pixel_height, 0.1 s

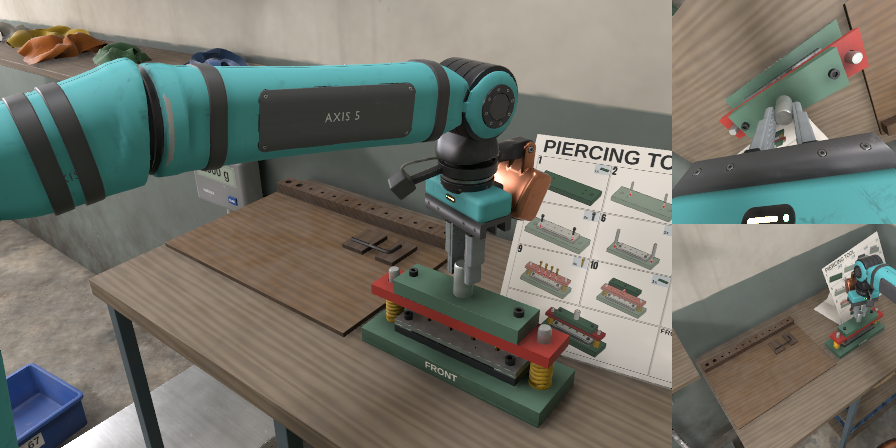R 139 421 687, 0 100 0, -46 0 89, 24. Base. Camera 572, -3 45 89, 100 6 0

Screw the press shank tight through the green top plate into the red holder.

R463268151500571500476 B500500500
